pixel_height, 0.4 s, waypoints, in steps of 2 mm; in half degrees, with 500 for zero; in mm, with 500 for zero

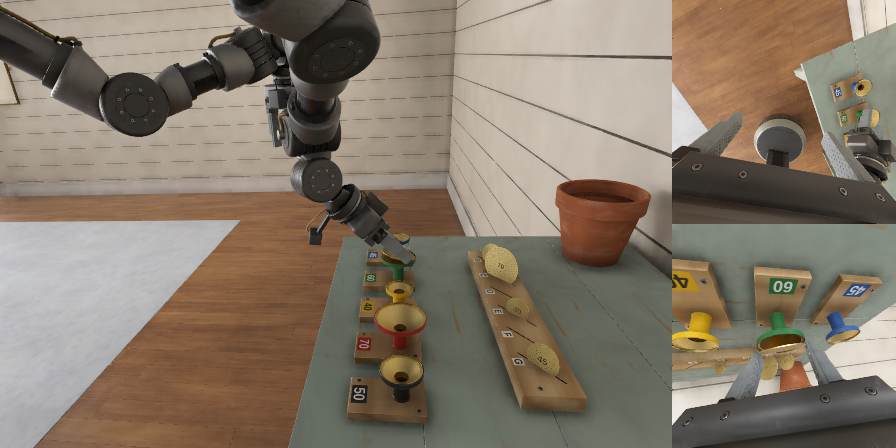R 95 336 688, 67 72 15, -22 0 97, 59. L -97 166 869, 0 100 0, 74 0 -68, 110. Camera 1231, -2 38 93, 100 6 0

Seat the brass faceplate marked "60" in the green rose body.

R397247448501500499512 L294143533
